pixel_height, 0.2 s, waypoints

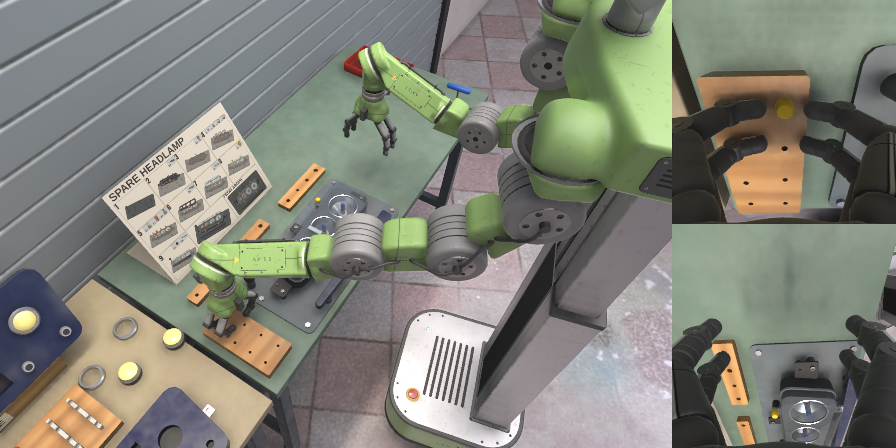R 100 961 1054, -1 100 -1, 83 0 -56, 114, tips 19 -65 147, 18 65 147, -18 65 147, -18 -65 146. L -243 1081 545, 0 100 0, 57 0 82, 30, tips 19 23 131, 18 -22 131, -18 -23 130, -18 23 131. Base. Camera 1094, 0 79 61, 100 0 0

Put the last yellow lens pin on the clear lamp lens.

R369138134500500499501t500499500i500500500m500500500r500500500 L233318014500500500486t500493500i500508500m500508500r500492500 B500500500
